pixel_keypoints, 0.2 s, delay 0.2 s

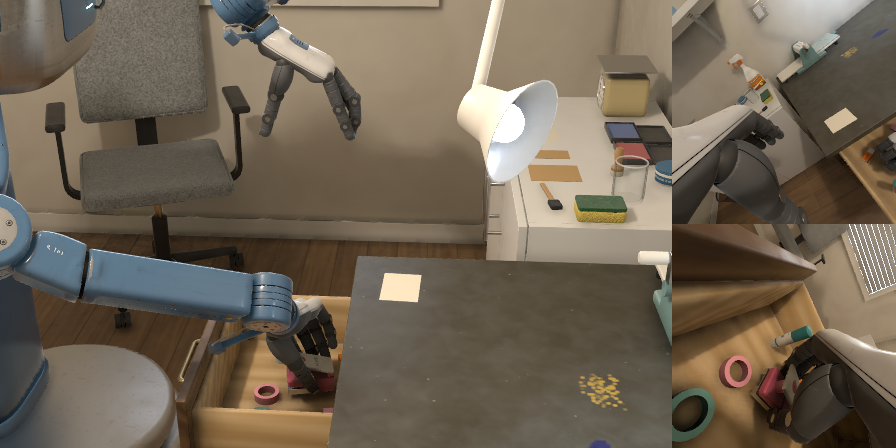R -51 276 1750, 39 80 46, -14 -44 89, 46, tips 21 33 176, 30 100 178, 6 100 178, -17 97 173, -40 99 155. L -54 -183 1818, 1 90 44, -100 -3 9, 136, tips 21 16 175, 30 -149 177, 6 -149 178, -18 -150 173, -40 -147 146. Camera 1637, -2 -90 -44

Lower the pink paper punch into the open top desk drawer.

R445656503474740506471716499t501532491i499481496m500491498r500495499l500500500 L469267500431356500511358500
